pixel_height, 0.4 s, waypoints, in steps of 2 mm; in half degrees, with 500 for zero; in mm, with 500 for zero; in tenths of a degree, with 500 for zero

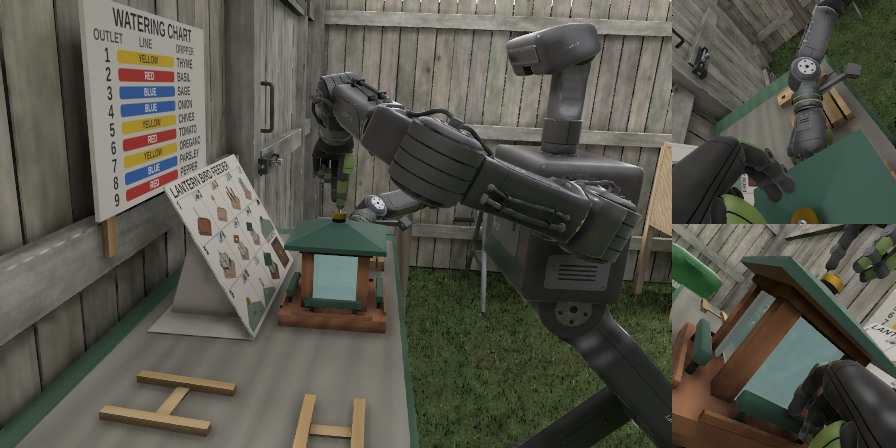R 29 403 1080, -24 81 -53, -34 -58 -74, 24, tips 16 20 107, 16 75 107, 6 43 74, -10 41 66, -21 39 60. L 17 212 977, 0 100 0, 4 0 -100, 41, tips 15 -18 125, 23 -74 125, 6 -75 125, -10 -40 66, -21 -39 60. Base. Camera 1271, 1 26 97, 100 -4 0

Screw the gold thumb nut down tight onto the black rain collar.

R341276429502500499496i501492501m500500500l500500500 L338208519499499499492t500495500i500504500m500504500r500500499l500500499 B500500500
